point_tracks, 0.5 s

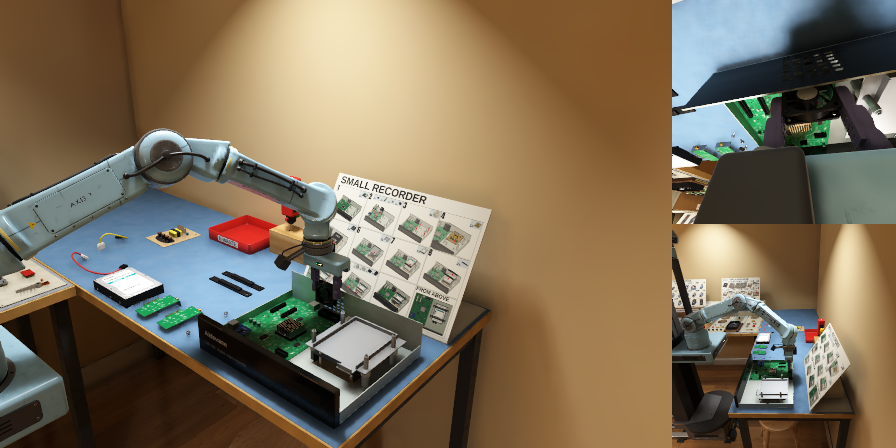R -41 138 1211, 0 93 37, 77 24 -59, 49. Base. Camera 656, 2 -93 -37
0: (316.5, 235.5, 1.167)
1: (305.5, 280.2, 1.231)
2: (328.6, 289.6, 1.191)
base: (0.000, 0.000, 0.000)

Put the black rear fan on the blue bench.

0: (267.5, 223.2, 1.207)
1: (260.7, 267.7, 1.269)
2: (278.8, 275.2, 1.234)
